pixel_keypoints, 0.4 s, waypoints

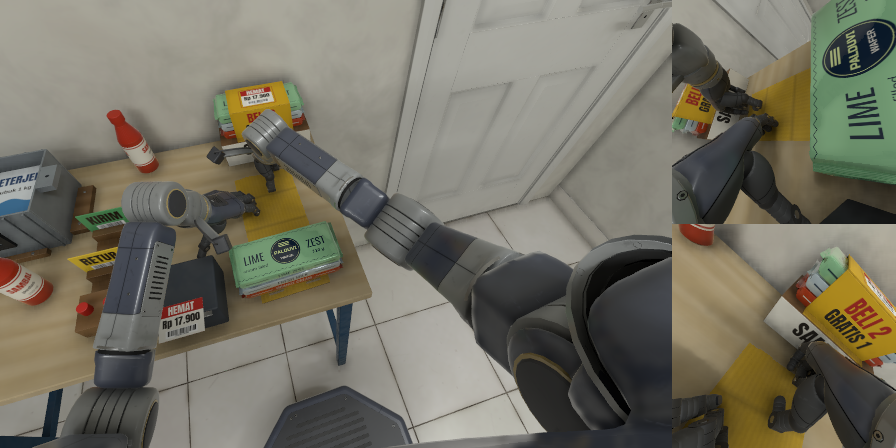R -168 -108 813, 4 63 77, -33 -72 61, 26, tips 17 20 106, 16 77 108, 6 43 74, -10 40 66, -21 39 60. L -232 21 712, -21 54 82, -58 61 -55, 96, tips 15 29 113, 22 -123 113, 3 -123 114, -13 -123 111, -29 -118 91. Base. Head -18 56. Camera 613, 0 -56 -83

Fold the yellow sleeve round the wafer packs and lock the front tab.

R421369479433438483430424479t500500500i500496499m500500500r500500500l500500500 L391466511373541504413493508t500500500i499502501m500503502r500500500l499499499 B500500500 E500500
